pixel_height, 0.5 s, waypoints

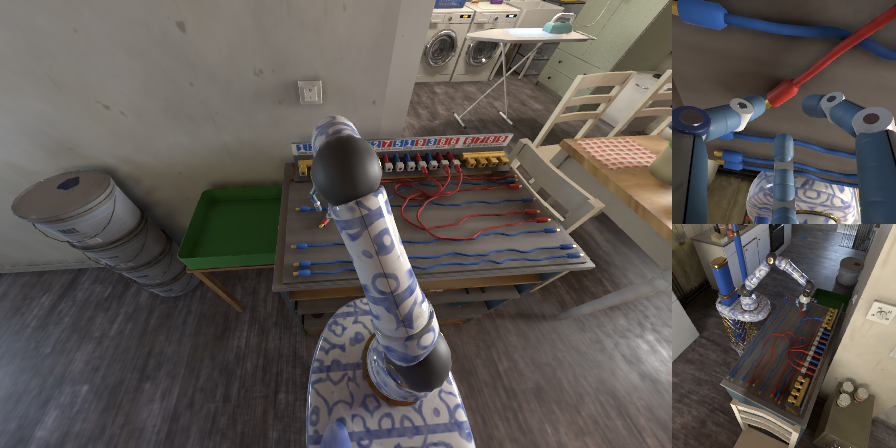R -31 575 492, -10 98 -20, 95 3 -30, 36, tips 0 -26 147, 22 13 147, -23 13 147. Base. Head -4 53. Camera 652, 0 80 60, 100 0 0

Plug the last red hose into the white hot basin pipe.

R327218040500513500501t500500500i500500500m500500500 B500500500
